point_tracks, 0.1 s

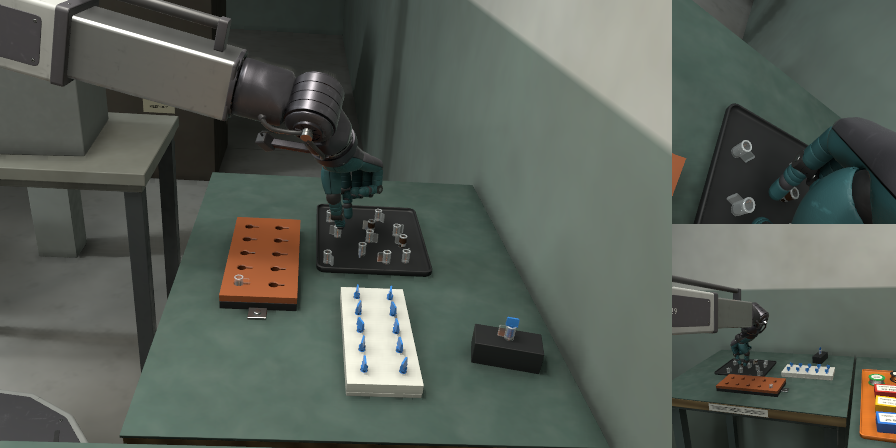R 19 -13 999, 9 91 41, 37 -41 83, 0, tips 21 31 122, 21 64 123, 6 29 74, -8 26 66, -19 29 67. Base. Camera 495, 7 -88 -46
0: (340.1, 140.0, 0.950)
1: (344.7, 217.2, 0.990)
2: (349.4, 211.9, 1.007)
3: (0.021, 0.031, 0.122)
4: (0.021, 0.064, 0.123)
5: (0.006, 0.029, 0.074)
6: (-0.008, 0.026, 0.066)
7: (-0.019, 0.029, 0.067)
base: (0.000, 0.000, 0.000)

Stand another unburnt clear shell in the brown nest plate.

0: (338.1, 141.6, 0.951)
1: (342.9, 218.5, 0.992)
2: (347.6, 213.3, 1.009)
4: (0.020, 0.064, 0.123)
6: (-0.009, 0.026, 0.069)
7: (-0.016, 0.029, 0.065)
